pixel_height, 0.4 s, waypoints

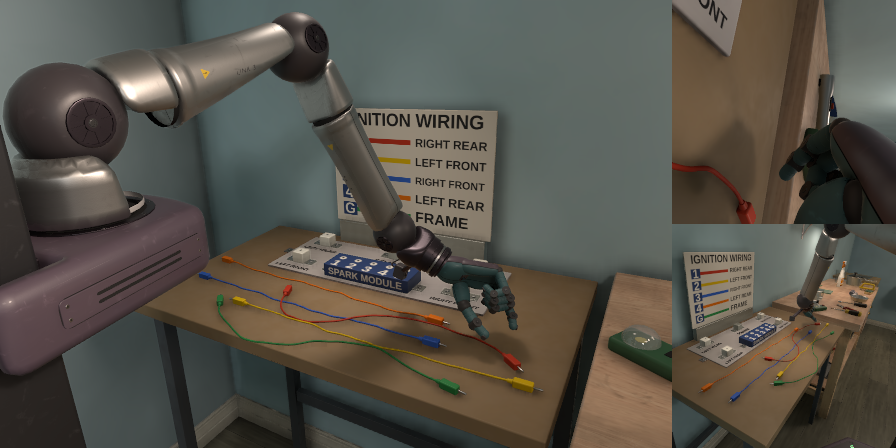R 249 455 739, 28 66 -70, 94 -3 35, 26, tips 15 19 125, 15 75 125, 6 44 74, -10 40 66, -21 39 60. Base. Camera 503, -2 33 94, 100 5 0

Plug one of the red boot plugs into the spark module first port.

R510353017497504514501t500500500i501500500m500500499r500500500l500500500
